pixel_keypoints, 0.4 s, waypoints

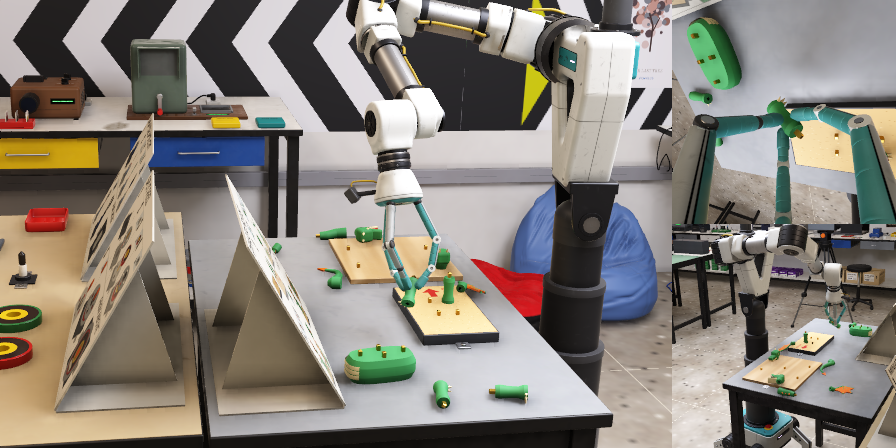R 130 107 1741, 13 99 -6, 50 -1 86, 12, tips 0 -8 196, 14 7 198, -12 6 198. Base. Camera 709, 3 -96 -29

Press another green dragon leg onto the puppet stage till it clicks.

R575490499589589520606570519t500512495i458485479m542488480 B500500500
